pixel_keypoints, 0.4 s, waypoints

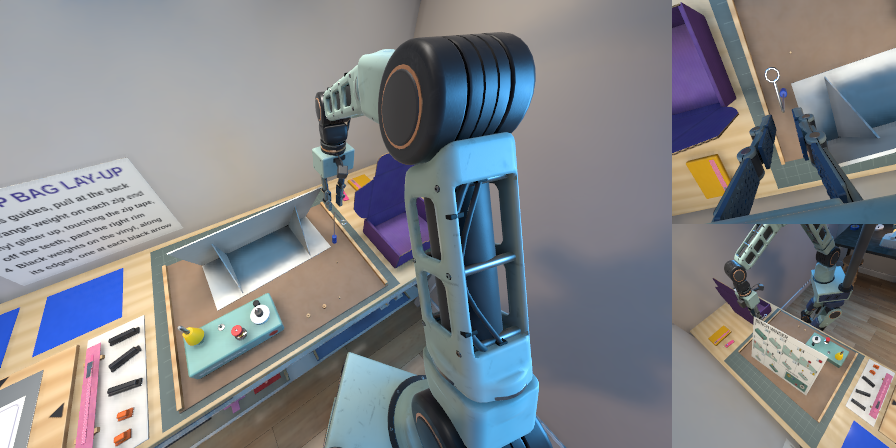R -7 -71 703, 0 66 75, -86 39 -34, 26. Base. Camera 1525, 0 -66 -75

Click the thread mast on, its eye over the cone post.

R497421507503463507490471508
